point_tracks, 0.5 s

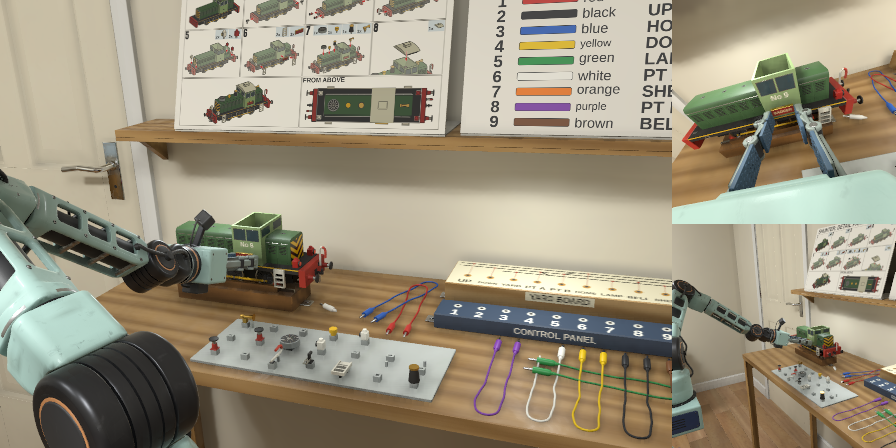R -188 71 1323, 37 2 93, 93 8 -37, 37. Base. Camera 1376, -5 -95 -31
0: (204.5, 262.0, 1.212)
1: (225.8, 258.4, 1.334)
2: (251.3, 261.2, 1.313)
base: (0.000, 0.000, 0.000)

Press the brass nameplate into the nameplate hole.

0: (207.3, 260.5, 1.218)
1: (230.2, 257.3, 1.338)
2: (251.5, 259.7, 1.321)
